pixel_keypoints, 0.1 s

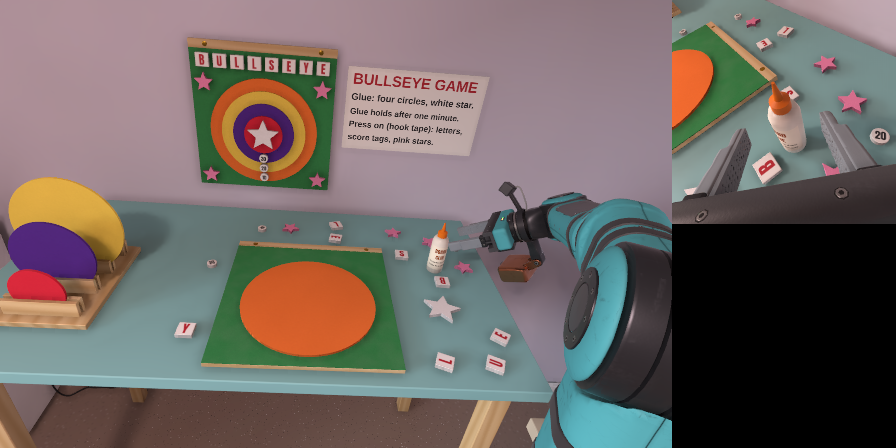R 284 33 942, -77 21 60, 49 -41 77, 68. Camera 600, 8 -85 -52

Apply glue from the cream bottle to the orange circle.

R669506508612535507622510507
